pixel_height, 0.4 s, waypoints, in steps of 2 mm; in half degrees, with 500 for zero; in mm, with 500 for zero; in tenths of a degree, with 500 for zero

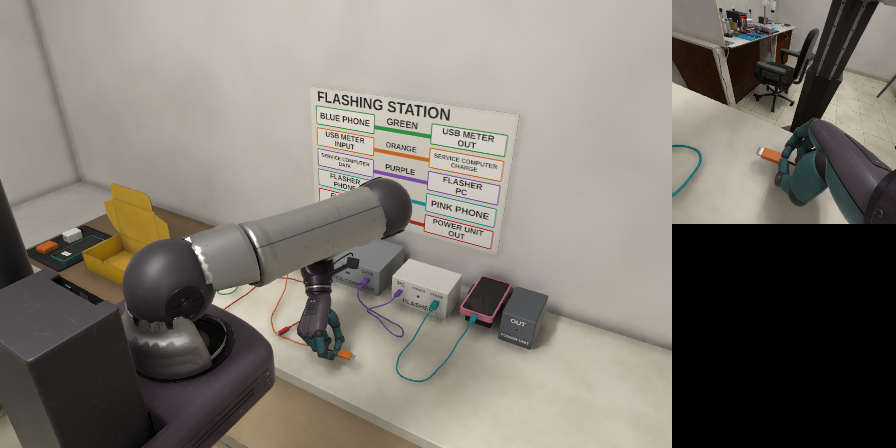R -10 768 827, 41 89 -19, -47 2 -88, 0, tips 18 39 106, 19 55 108, 6 45 64, -10 42 57, -22 42 52. Base. Camera 1723, -1 47 88, 100 2 0

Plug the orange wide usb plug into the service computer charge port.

R314351480497478498501t501505498i501495497m500500501r500500500l501499501 B500500500
